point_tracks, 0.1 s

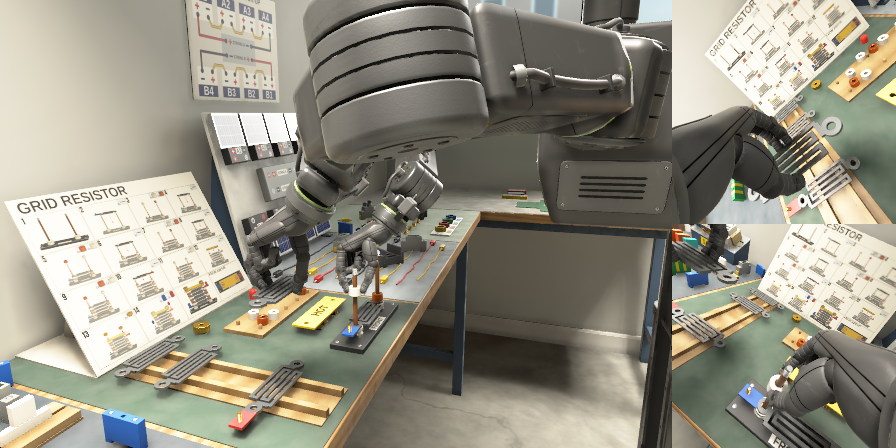R 31 106 813, -6 99 -12, -97 -3 23, 8, tips 13 25 104, 13 51 105, 6 38 53, -8 36 47, -18 35 43. L -75 82 652, 1 98 20, 92 7 -39, 34, tips 13 -16 104, 20 -63 105, 5 -63 105, -8 -35 47, -17 -32 45. Base. Camera 378, -2 -98 -22
0: (356.9, 215.8, 0.828)
1: (361.3, 286.2, 0.810)
2: (345.3, 285.3, 0.816)
3: (0.013, 0.025, 0.104)
4: (0.013, 0.051, 0.105)
5: (0.006, 0.038, 0.053)
6: (-0.008, 0.036, 0.047)
7: (-0.018, 0.035, 0.043)
10: (276.8, 195.6, 0.628)
11: (297.8, 285.4, 0.641)
12: (262.9, 280.6, 0.663)
13: (0.013, -0.016, 0.104)
14: (0.020, -0.063, 0.105)
15: (0.005, -0.063, 0.105)
16: (-0.008, -0.035, 0.047)
17: (-0.017, -0.032, 0.045)
base: (0.000, 0.000, 0.000)

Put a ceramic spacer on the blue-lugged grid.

0: (357.7, 240.2, 0.837)
1: (359.7, 310.2, 0.821)
2: (348.2, 309.4, 0.825)
3: (0.014, 0.037, 0.101)
4: (0.015, 0.039, 0.101)
10: (276.8, 195.3, 0.628)
11: (292.9, 284.5, 0.644)
12: (267.6, 281.0, 0.660)
13: (0.015, -0.040, 0.097)
14: (0.019, -0.050, 0.103)
15: (0.004, -0.050, 0.101)
16: (-0.009, -0.035, 0.047)
